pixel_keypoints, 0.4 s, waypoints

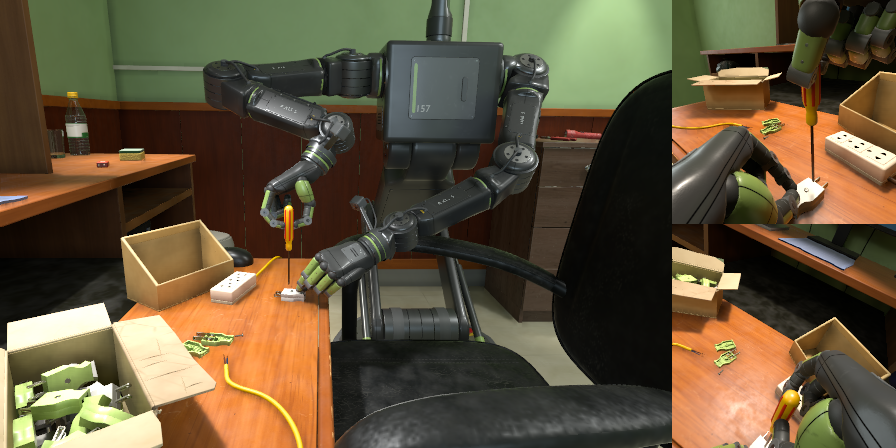R -92 12 783, 2 100 -8, -97 0 -23, 5, tips 16 31 107, 20 56 109, 7 45 63, -10 43 56, -22 41 51. L -63 123 803, -68 67 29, 47 11 87, 0, tips 18 -38 120, 19 -49 124, 6 -45 63, -10 -43 56, -22 -42 51. Camera 342, 1 -97 -24

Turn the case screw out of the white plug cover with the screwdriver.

R450415500456509500446509501t501500498i500493496m500500501r500501500l501500501 L510534500469595500464595500t498502501i500503499m500501501r500500500l500500500
